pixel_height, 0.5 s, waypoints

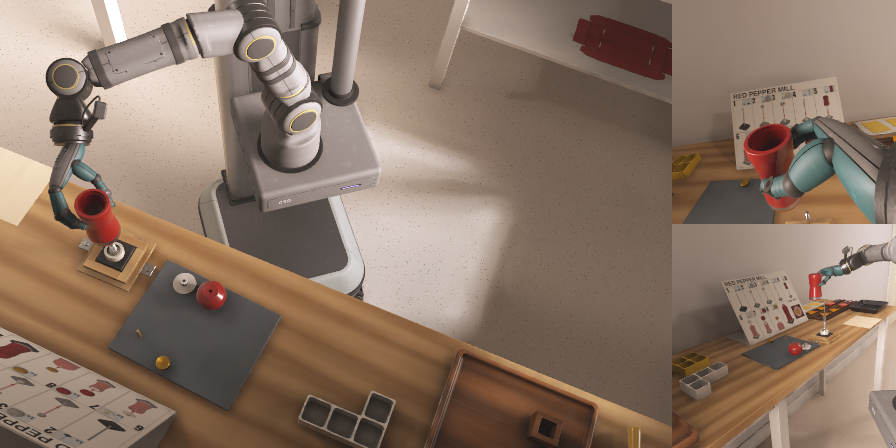R -309 1025 543, 60 58 -55, -68 0 -74, 43, tips 12 11 105, 20 67 106, 6 66 105. Base. Camera 1265, 7 88 46, 100 -8 0

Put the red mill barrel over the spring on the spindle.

R087196238499500499485t501517497i499490499m500492498 B500500500
